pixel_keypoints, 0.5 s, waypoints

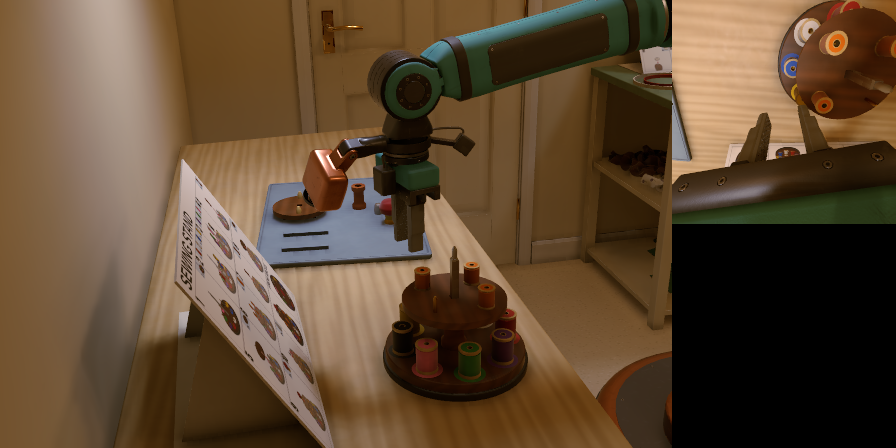R 105 20 1080, 7 92 39, 37 34 -86, 35. Camera 601, -6 -92 -39

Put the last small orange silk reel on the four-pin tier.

R526354668525448658536463664
